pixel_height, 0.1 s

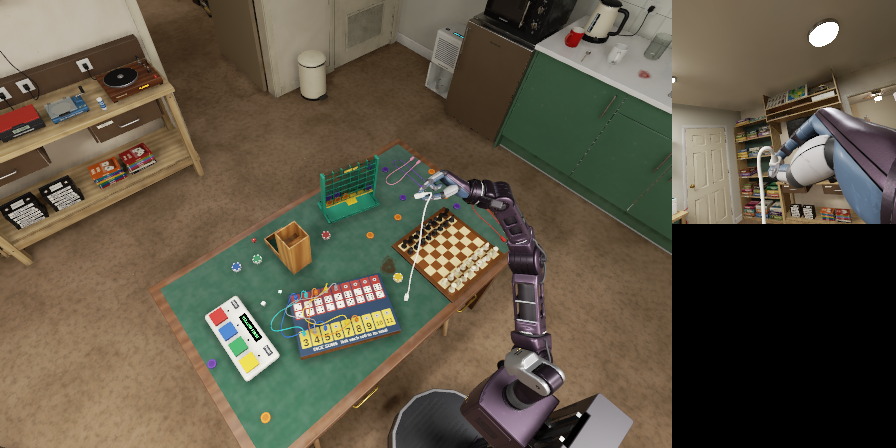R 221 725 620, -90 26 -36, -44 -63 65, 1, tips 12 30 105, 13 48 106, 6 38 53, -8 36 47, -18 35 43. Base. Camera 1472, 0 81 59, 100 0 0

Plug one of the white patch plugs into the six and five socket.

R422193729500493500499t502514495i502488496m500500500r500500501l501499500 B500500500
